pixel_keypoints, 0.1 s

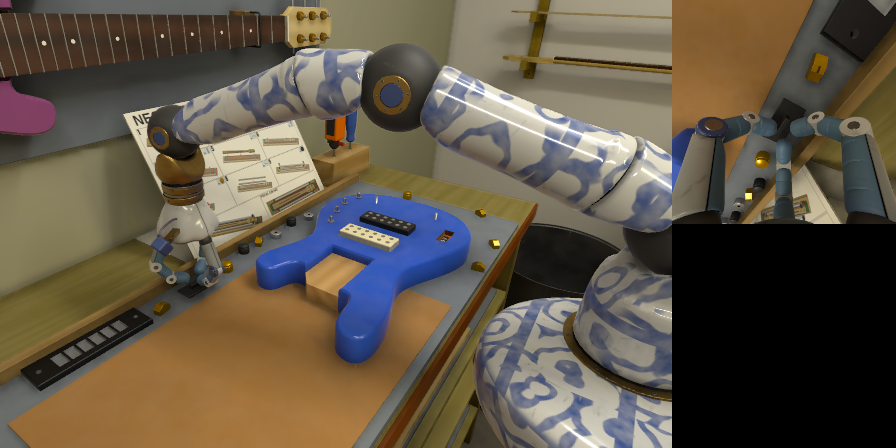R -234 93 746, -3 89 46, -81 -29 51, 18, tips 0 -17 133, 14 8 132, -15 9 133. Base. Camera 459, 3 -89 -45

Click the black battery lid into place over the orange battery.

R352489504369592502353579505t500500500i500500500m500500500
